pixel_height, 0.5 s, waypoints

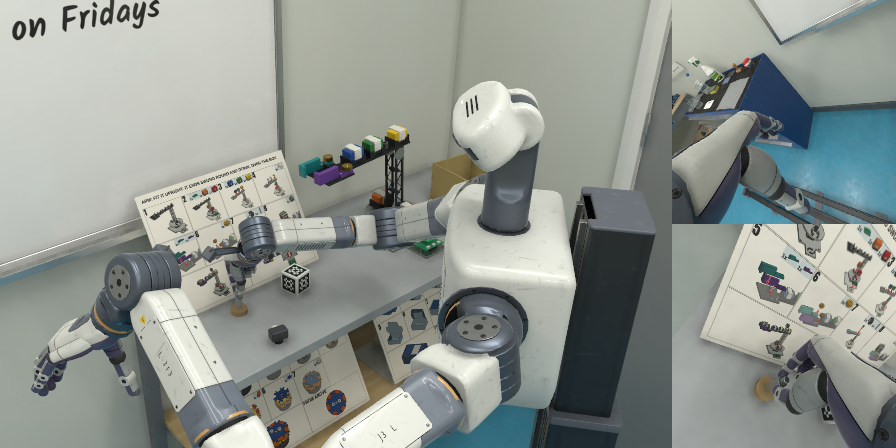R -216 979 1446, 0 100 0, -44 0 90, 2, tips 15 35 124, 16 60 125, 7 44 69, -10 40 61, -21 40 55. L -332 707 813, 0 100 0, 98 0 -19, 96, tips 15 12 123, 21 -106 124, 4 -106 125, -13 -107 122, -28 -104 102. Base. Camera 1039, 1 48 87, 100 -1 0

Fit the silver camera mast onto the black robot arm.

R238273105500498500498t502515495i502486494m500500494r500501496l500501496 B500500500
